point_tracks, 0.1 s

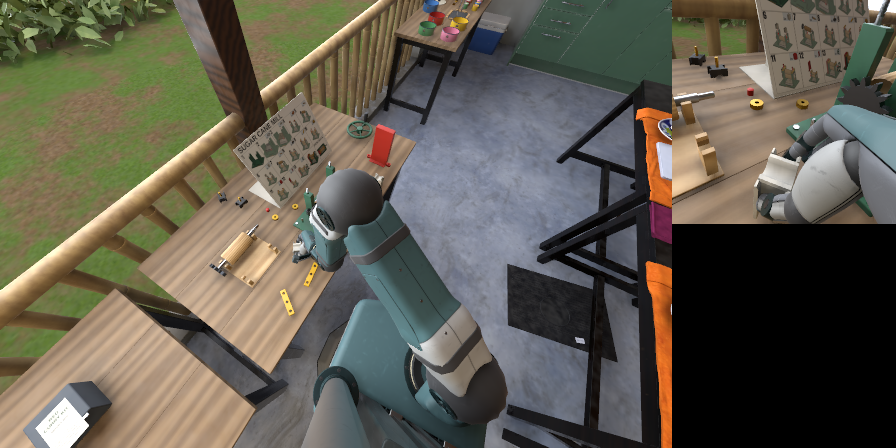R -144 92 873, -54 45 72, -6 -87 50, 15, tips 15 26 124, 15 66 125, 7 45 62. Base. Head 26 61. Camera 1623, 0 -49 -87
0: (311.4, 234.5, 0.787)
1: (296.5, 251.8, 0.864)
2: (296.8, 243.3, 0.881)
3: (0.015, 0.026, 0.124)
4: (0.015, 0.066, 0.125)
5: (0.007, 0.045, 0.062)
base: (0.000, 0.000, 0.000)
head: (0.454, 1.059)

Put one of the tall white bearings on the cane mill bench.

0: (311.5, 235.1, 0.791)
1: (296.7, 250.5, 0.872)
2: (296.9, 245.6, 0.882)
3: (0.017, 0.043, 0.119)
4: (0.018, 0.048, 0.120)
